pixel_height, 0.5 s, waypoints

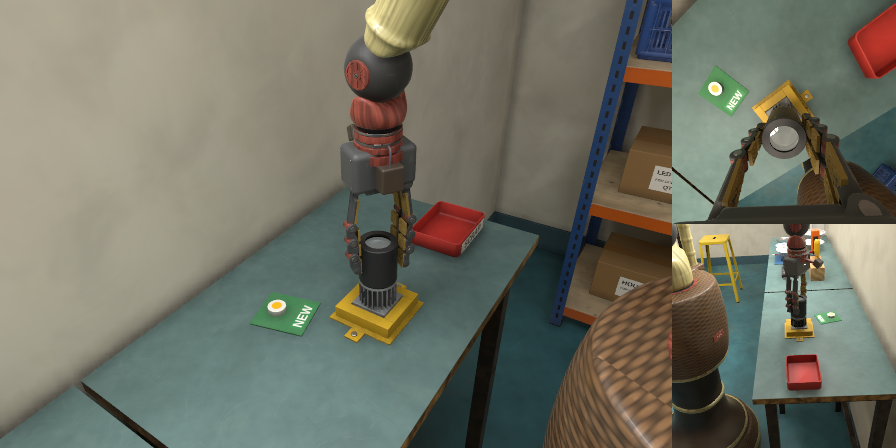R 43 454 627, 0 100 0, 93 0 36, 58. Camera 567, -2 54 84, 100 4 0

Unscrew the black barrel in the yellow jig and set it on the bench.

R377253113500488500510
